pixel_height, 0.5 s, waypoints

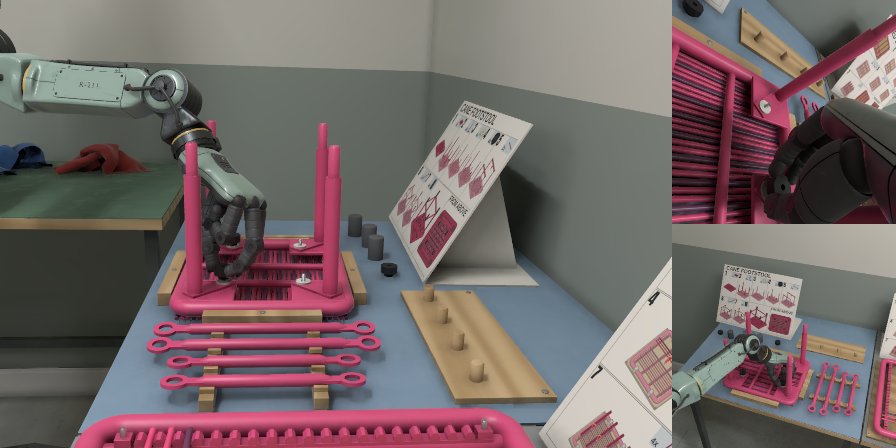R -150 312 901, -12 97 -22, 88 0 -47, 18, tips 19 36 149, 31 71 150, 8 75 149, -13 52 67. Base. Camera 372, 1 27 96, 100 -3 0

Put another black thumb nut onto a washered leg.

R225263060500509500503t500498500i500502500m500501500r500500500 B500500500
